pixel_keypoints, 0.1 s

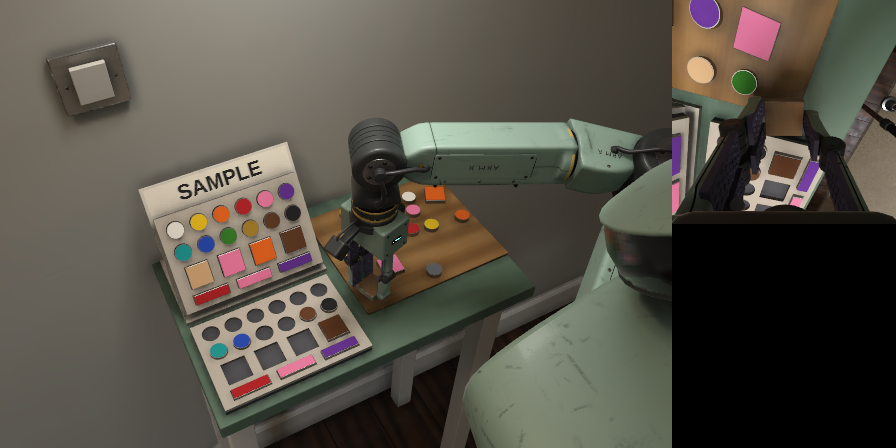R 55 84 997, 2 70 72, 69 51 -51, 35. Base. Camera 833, -1 -70 -72

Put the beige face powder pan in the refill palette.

R509520480496592477523611487
